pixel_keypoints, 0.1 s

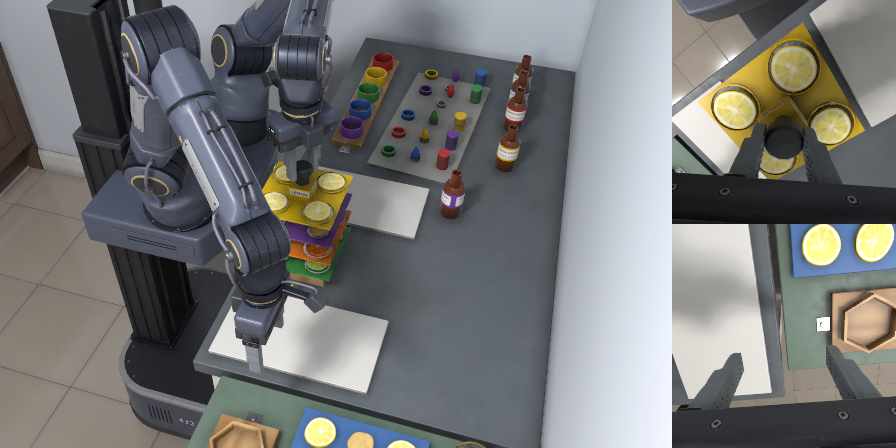R -109 186 1090, -2 72 70, -29 66 -69, 80. L -60 -98 1230, -2 71 70, 83 -38 41, 35. Camera 1876, 2 -72 -70

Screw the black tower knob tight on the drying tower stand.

L464333501484414495448418507
